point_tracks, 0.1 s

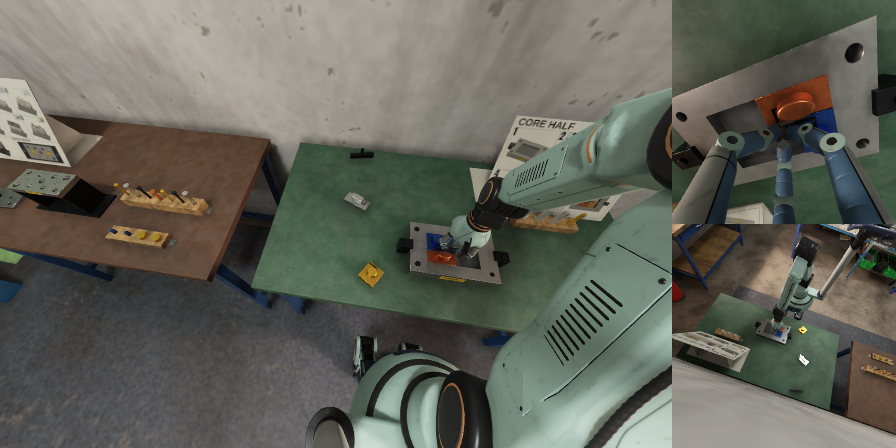R 350 68 674, 3 48 87, -52 -74 43, 7, tips 0 -12 146, 9 6 146, -10 6 146. Base. Camera 1506, 0 -50 -87
0: (471.4, 227.0, 0.569)
1: (454.6, 249.3, 0.668)
2: (447.9, 242.2, 0.680)
3: (0.000, -0.012, 0.146)
4: (0.009, 0.006, 0.146)
5: (-0.010, 0.006, 0.146)
base: (0.000, 0.000, 0.000)

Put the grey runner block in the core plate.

0: (469.7, 228.3, 0.573)
1: (454.0, 251.0, 0.671)
2: (446.0, 242.5, 0.685)
3: (0.000, 0.008, 0.135)
4: (-0.014, -0.008, 0.128)
5: (0.016, -0.010, 0.126)
